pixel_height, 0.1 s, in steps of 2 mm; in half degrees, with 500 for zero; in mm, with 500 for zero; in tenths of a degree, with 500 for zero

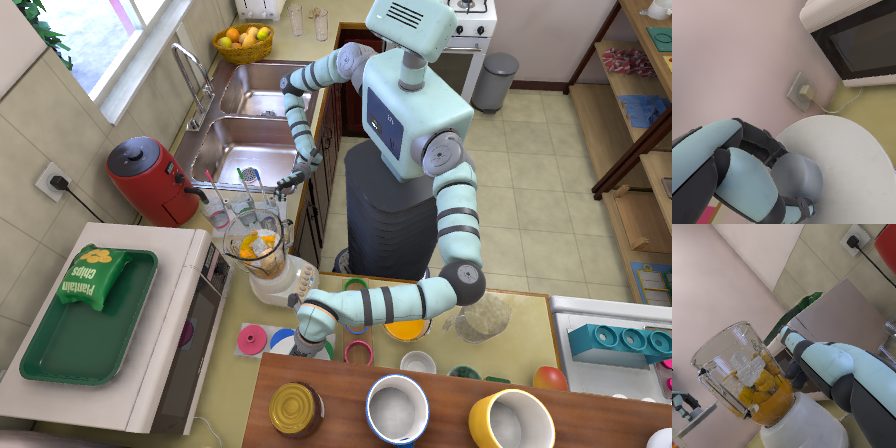R -174 915 659, 30 -8 -95, -95 -15 -29, 0, tips 54 80 67, 19 68 88, 4 70 93. L -128 850 140, -1 100 0, 56 0 83, 38, tips 13 -15 104, 17 -66 105, 2 -64 105. Base. Camera 2026, -4 85 52, 100 5 0

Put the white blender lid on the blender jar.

R293197555500500500500i500501500m500500500 L284343604501513501485t503466488i500525493m501512496 B500500500
